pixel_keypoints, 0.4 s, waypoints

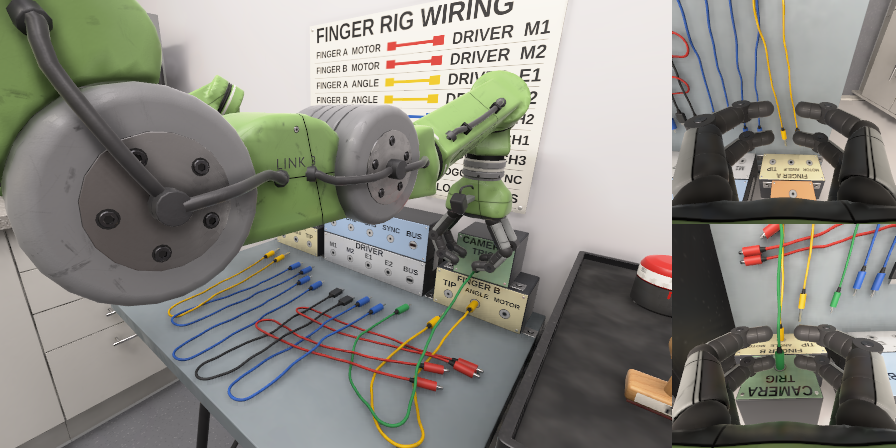R 223 68 566, -1 95 33, -76 -22 61, 20, tips 18 -18 131, 18 18 131, -18 19 131, -18 -18 130. L -224 0 733, -1 95 32, -76 -21 61, 20, tips 18 18 131, 18 -18 131, -18 -18 131, -18 18 131. Base. Camera 370, 1 -95 -32

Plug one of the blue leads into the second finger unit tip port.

R588444598590543595574535588t500499501i500500500m500500500r500500500 L392417500391496503403501498t500500500i500500500m500501500r500499500 B500500500
